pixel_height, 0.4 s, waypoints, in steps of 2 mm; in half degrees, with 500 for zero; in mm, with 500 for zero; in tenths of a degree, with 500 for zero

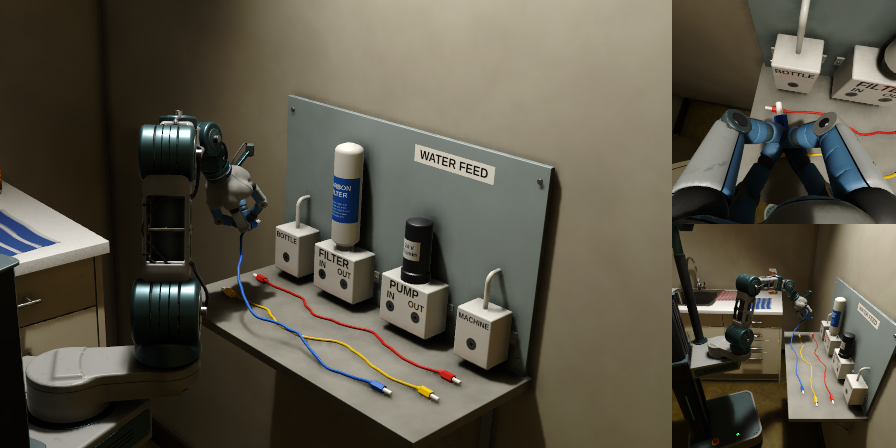R -167 674 1838, 33 82 46, 21 41 -89, 3, tips 0 -10 151, 4 0 147, 0 11 152, -11 0 153. Base. Camera 1698, 1 34 94, 100 -4 0

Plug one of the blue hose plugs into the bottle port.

R254252471498518500497t500525480i467500468m500458458r542500457 B500500500
